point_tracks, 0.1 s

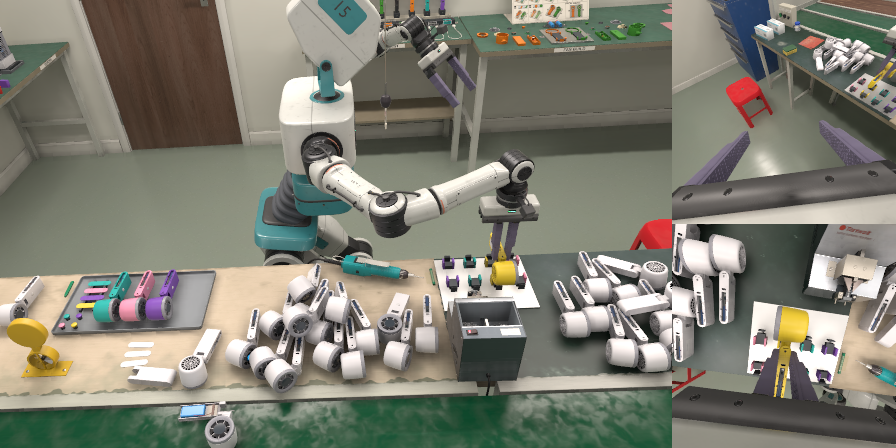R 417 76 1325, 6 79 61, -100 5 4, 19. L 400 -408 1646, 64 76 11, -54 54 -65, 128. Base. Camera 1752, -6 -79 -61
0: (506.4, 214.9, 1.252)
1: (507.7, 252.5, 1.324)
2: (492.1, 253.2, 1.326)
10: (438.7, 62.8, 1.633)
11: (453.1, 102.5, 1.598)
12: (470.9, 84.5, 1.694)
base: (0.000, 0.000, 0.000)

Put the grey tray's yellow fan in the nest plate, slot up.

0: (505.2, 222.7, 1.267)
1: (505.0, 259.5, 1.340)
2: (492.5, 260.1, 1.341)
